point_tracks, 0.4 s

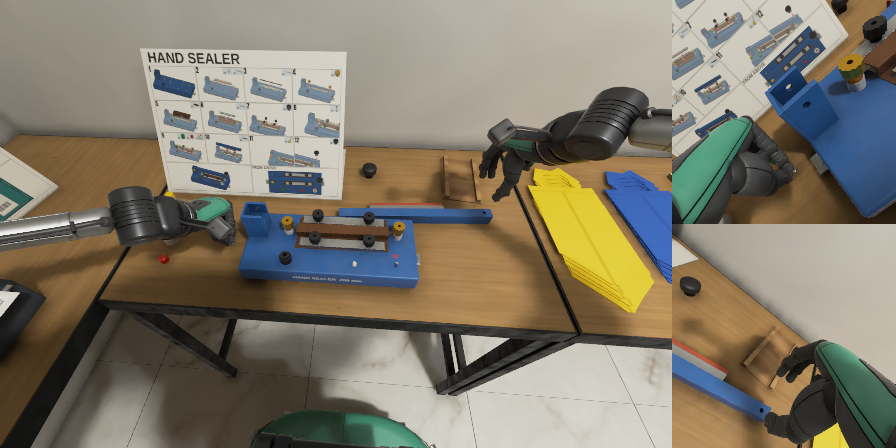R 302 -78 547, 1 61 79, 5 -79 61, 46, tips 15 17 124, 24 77 125, 7 78 125, -10 40 66, -22 40 59. L -220 31 586, 3 62 79, -20 78 -60, 0, tips 11 -43 124, 17 -51 126, 6 -44 67, -10 -41 59, -22 -40 54. Base. Head 4 43. Camera 495, -1 -62 -79
0: (524.5, 127.7, 0.453)
1: (497.1, 194.8, 0.527)
2: (487.2, 170.9, 0.567)
3: (0.015, 0.017, 0.124)
4: (0.024, 0.077, 0.125)
5: (0.007, 0.078, 0.125)
6: (-0.010, 0.040, 0.066)
7: (-0.022, 0.040, 0.059)
10: (205.7, 198.3, 0.491)
11: (226.4, 242.1, 0.580)
12: (230.6, 234.3, 0.592)
13: (0.011, -0.043, 0.124)
14: (0.017, -0.051, 0.126)
15: (0.006, -0.044, 0.067)
16: (-0.010, -0.041, 0.059)
17: (-0.022, -0.040, 0.054)
base: (0.000, 0.000, 0.000)
head: (0.077, 0.746)

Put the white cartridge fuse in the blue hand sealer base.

0: (524.2, 127.7, 0.453)
1: (496.9, 194.8, 0.527)
2: (487.0, 170.8, 0.568)
5: (0.007, 0.077, 0.125)
7: (-0.021, 0.040, 0.059)
10: (190.7, 207.7, 0.481)
11: (213.3, 251.1, 0.569)
12: (219.2, 243.0, 0.581)
13: (0.016, -0.053, 0.121)
14: (0.019, -0.040, 0.122)
15: (0.006, -0.044, 0.066)
16: (-0.010, -0.042, 0.058)
17: (-0.022, -0.041, 0.054)
